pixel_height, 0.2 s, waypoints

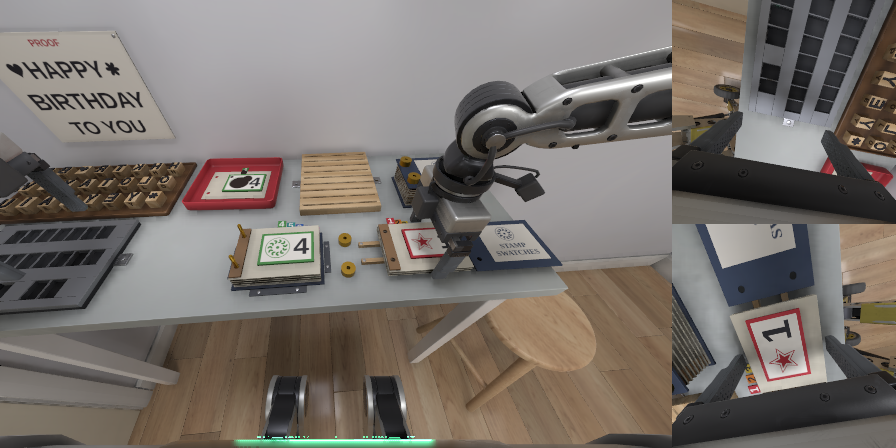R 159 313 234, 0 100 1, 7 1 -100, 110. L -405 242 195, 0 100 0, -7 0 100, 110. Base. Head 0 49. Camera 341, 0 75 66, 100 0 0

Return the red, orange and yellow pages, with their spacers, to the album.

R425244020 L043233099 B500500500 E499500
